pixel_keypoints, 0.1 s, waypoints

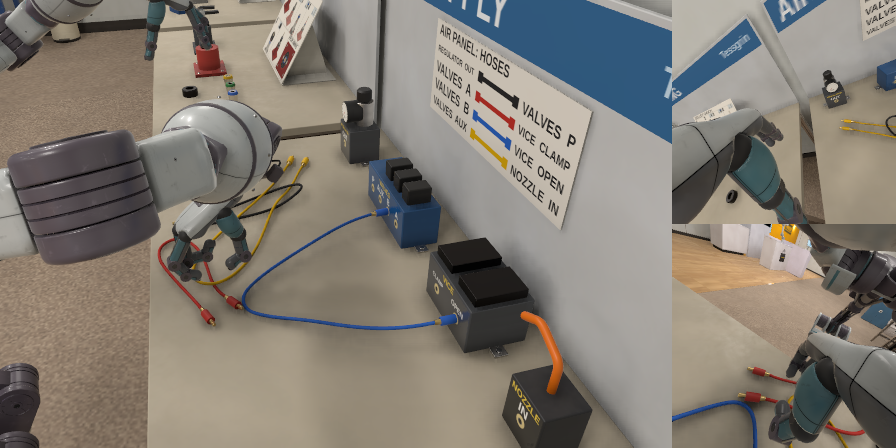R -217 89 995, 9 90 43, -89 27 -38, 26, tips 24 26 133, 25 90 136, 9 54 93. L -377 -421 1331, 2 83 56, -80 35 -49, 119, tips 21 14 152, 30 -130 154, 6 -130 154. Base. Camera 678, -1 -83 -56

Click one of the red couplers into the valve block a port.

R365477489389564489367574490t500500500i500500500m500500500 L333157501314244500369228500 B500500500
